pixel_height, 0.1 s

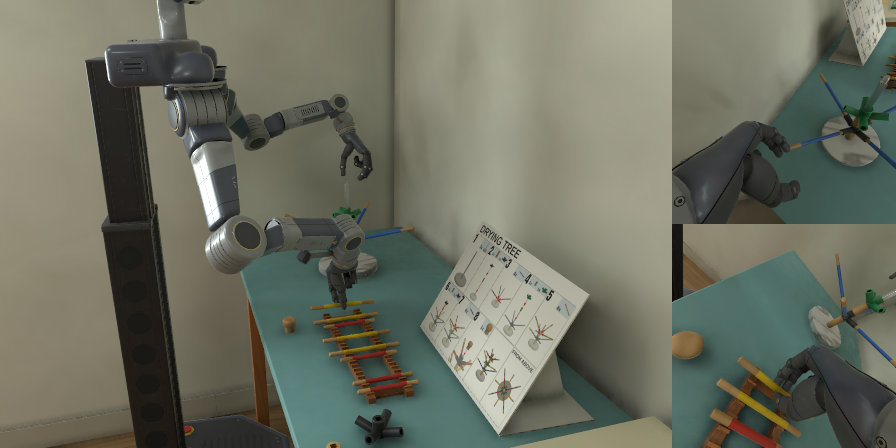R -3 670 1367, 15 99 -7, -26 10 96, 6, tips 15 35 124, 24 56 125, 6 56 125, -10 40 61, -21 40 55. L 41 473 1914, -27 93 -24, -93 -19 32, 43, tips 15 -18 125, 24 -76 125, 6 -76 125, -10 -40 66, -21 -39 60. Base. Camera 718, -1 32 95, 100 3 0

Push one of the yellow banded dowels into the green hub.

R341295068500500500494t501508498i499496499m500496499r500500498l500500499 L351173245500500500499t500500500i500500500m500500500r500500500l500500499 B500500500
